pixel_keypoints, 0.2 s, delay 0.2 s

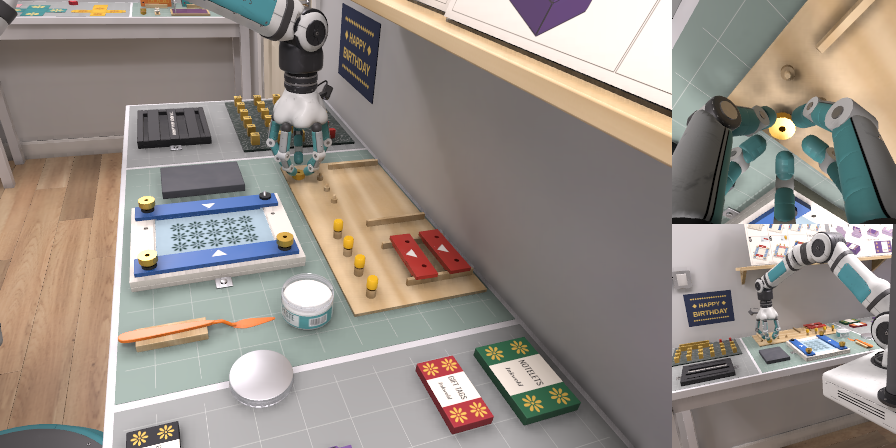R -72 -118 959, -6 84 54, 13 55 -83, 34, tips 0 -25 146, 24 -8 146, 15 20 146, -14 21 146, -24 -8 147. Base. Camera 462, 6 -84 -55

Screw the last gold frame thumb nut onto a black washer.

R463330509461408511463428506t500499500i500499500m500500500r500500500l501500500 B500500500
